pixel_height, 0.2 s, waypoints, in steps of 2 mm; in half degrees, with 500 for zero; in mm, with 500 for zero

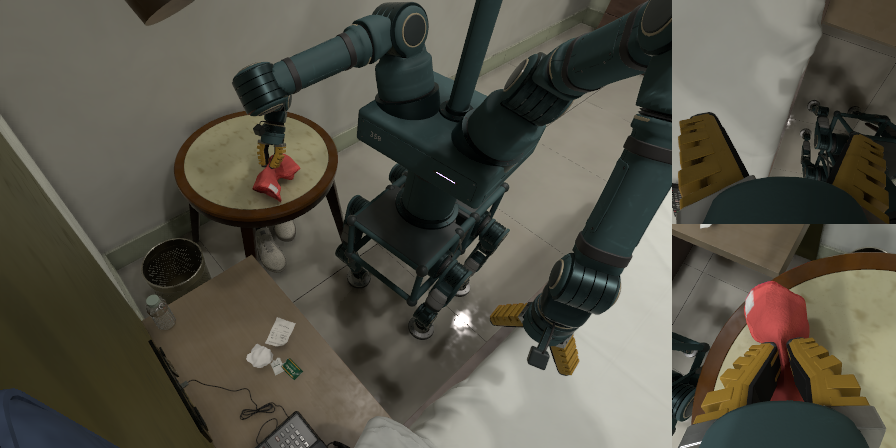R -187 862 956, -15 82 -55, -96 0 27, 5. L 350 674 299, 0 100 0, -72 0 69, 87. Camera 1455, 2 77 64, 100 -2 0

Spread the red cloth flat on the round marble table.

R261165284500500500501 L528342391500500500501
